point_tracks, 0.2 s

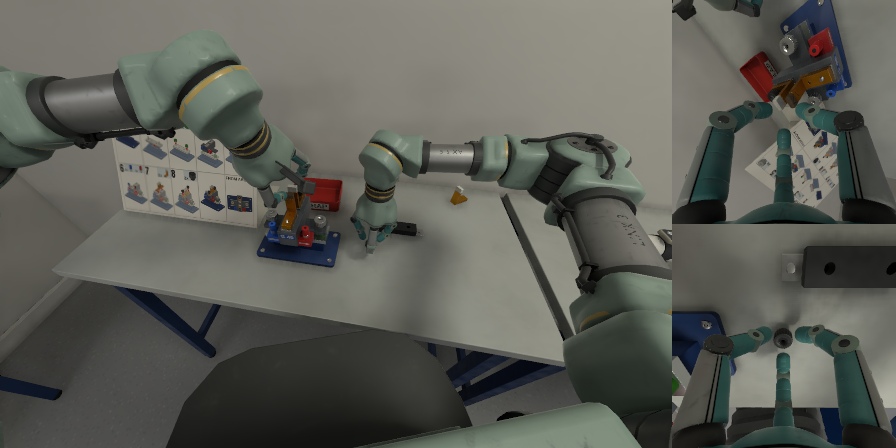R 89 40 612, 0 69 73, 76 47 -44, 31, tips 0 -24 147, 20 11 146, -21 11 146. L -99 -80 465, 9 21 97, -15 97 -19, 32, tips 0 24 147, 21 -12 147, -21 -12 147. Base. Camera 504, 0 -69 -72
0: (376.1, 203.6, 0.525)
1: (361.9, 234.1, 0.624)
2: (378.7, 244.2, 0.601)
3: (0.000, -0.024, 0.147)
4: (0.020, 0.011, 0.146)
5: (-0.021, 0.011, 0.146)
10: (258.2, 149.9, 0.348)
11: (280.4, 194.1, 0.460)
12: (285.5, 168.8, 0.470)
13: (0.000, 0.024, 0.147)
14: (0.021, -0.012, 0.147)
15: (-0.021, -0.012, 0.147)
base: (0.000, 0.000, 0.000)

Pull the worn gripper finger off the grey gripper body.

0: (383.0, 191.8, 0.511)
1: (368.2, 224.1, 0.611)
2: (384.8, 235.2, 0.586)
3: (0.000, -0.023, 0.146)
10: (258.2, 149.9, 0.348)
11: (280.4, 194.2, 0.460)
12: (285.5, 168.7, 0.470)
